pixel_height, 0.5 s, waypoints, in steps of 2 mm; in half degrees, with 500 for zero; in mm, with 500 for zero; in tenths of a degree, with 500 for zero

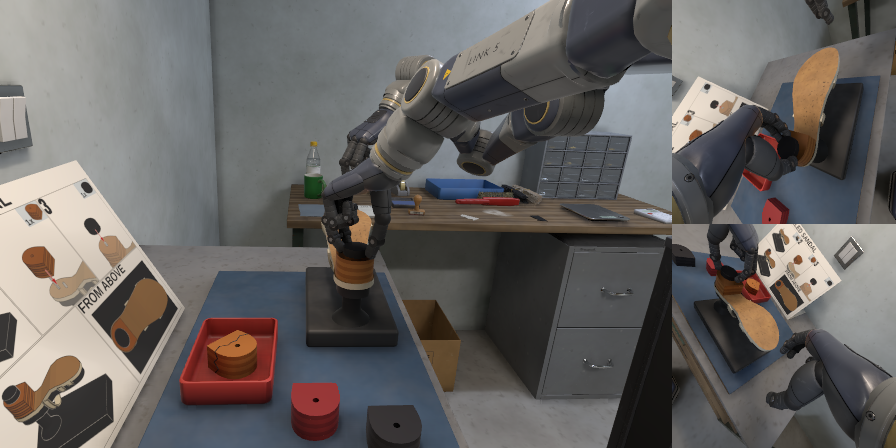R 76 173 842, 0 100 0, -84 0 -54, 66, tips 15 6 124, 24 87 125, 6 87 125, -10 40 66, -21 39 60. L 40 217 579, 0 100 -1, 77 -1 -64, 30, tips 16 -24 124, 24 -69 125, 6 -69 126, -10 -41 57, -22 -41 51. Base. Camera 1252, 1 31 95, 100 -4 0

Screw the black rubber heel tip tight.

R369178540500500500501t500499500i500500500m500500500l500500500 L355244518501581499485t498487497i499507499m500507498r500499499l500499500 B500500500
